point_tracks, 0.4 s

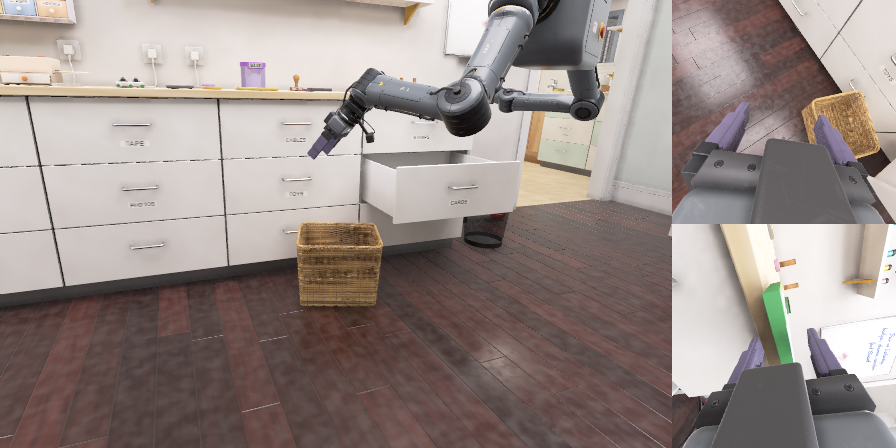R 581 -610 1918, -38 -30 88, 3 -95 -31, 64. L -48 -218 1240, -61 65 45, 35 -29 89, 94. Base. Camera 836, 2 -95 -31
0: (477.8, 92.0, 1.813)
1: (459.1, 100.9, 1.931)
2: (461.2, 81.9, 1.905)
10: (343.9, 119.6, 1.186)
11: (326.0, 147.8, 1.291)
12: (311.4, 152.7, 1.189)
base: (0.000, 0.000, 0.000)

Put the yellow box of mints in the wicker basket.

0: (476.2, 91.9, 1.822)
1: (457.7, 100.8, 1.940)
2: (459.7, 81.9, 1.914)
10: (344.0, 119.6, 1.186)
11: (326.0, 147.8, 1.290)
12: (311.5, 152.7, 1.189)
